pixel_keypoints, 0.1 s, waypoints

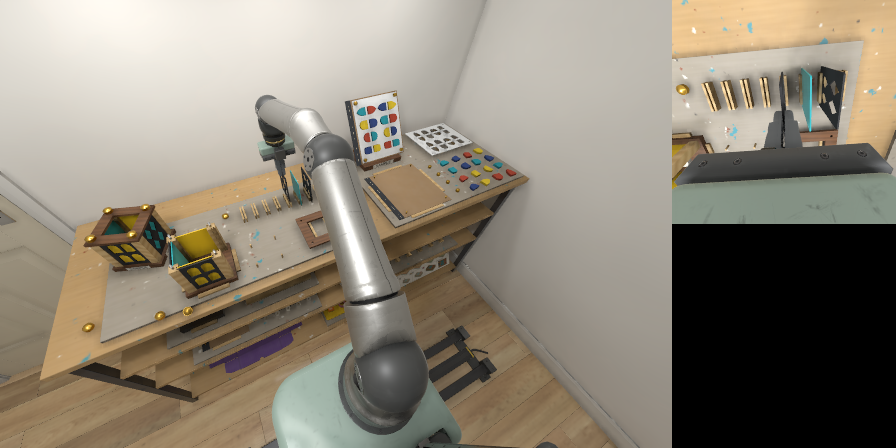R -196 -189 897, 0 65 76, 90 -33 29, 2. Base. Camera 727, 0 -65 -76

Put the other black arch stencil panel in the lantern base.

R433363454438412460441410456 B500500500
